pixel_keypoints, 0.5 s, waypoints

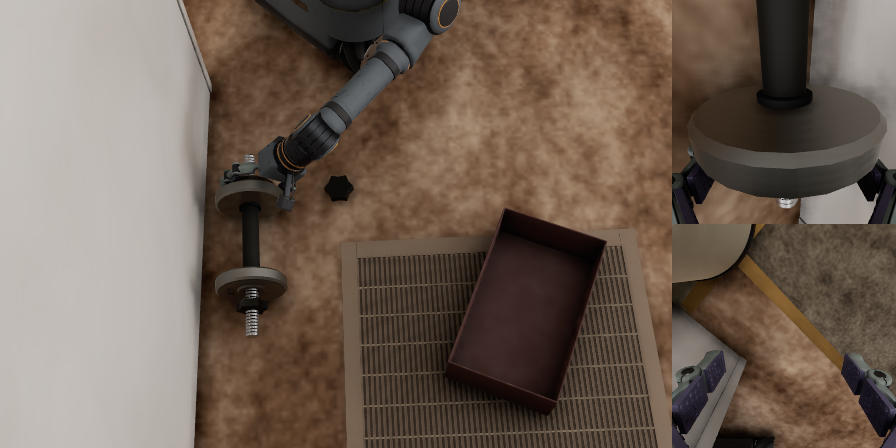R -548 -346 1608, 6 41 91, -72 -61 33, 106. L -169 -66 1641, -59 38 72, -81 -20 -56, 96. Camera 1508, -6 -42 -91

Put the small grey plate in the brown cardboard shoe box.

R187165500232254500192201500 L450392504392423505439442502
